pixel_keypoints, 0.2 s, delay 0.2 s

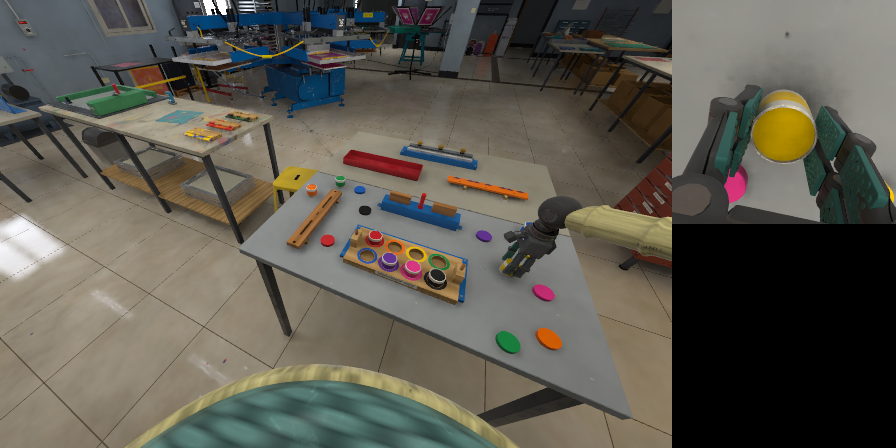R 592 136 778, 0 72 69, 43 -62 65, 48. Base. Head 14 43. Camera 678, 0 -73 -69

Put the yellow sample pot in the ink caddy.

R685505472666553478664535471 B500500500
